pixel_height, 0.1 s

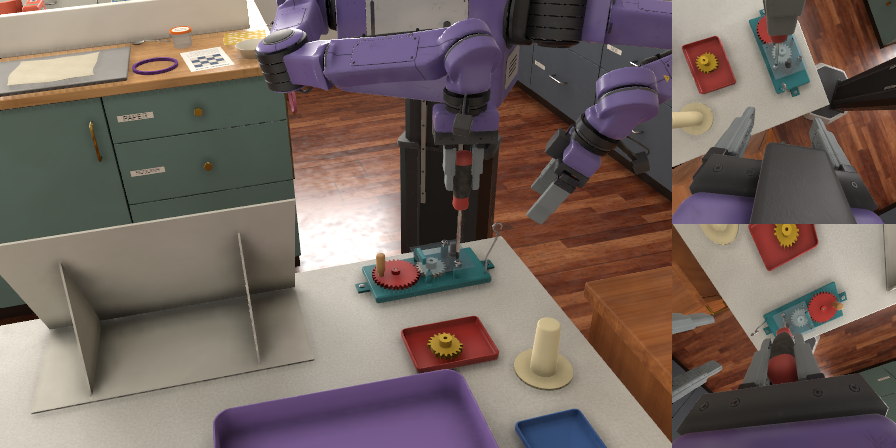R 172 526 968, -1 100 -1, -100 -1 3, 30. L 298 563 957, -46 87 16, 31 -1 95, 80. Base. Camera 730, -3 52 85, 100 6 0

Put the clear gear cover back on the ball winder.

R461180204500454500490 L539199167 B500500500
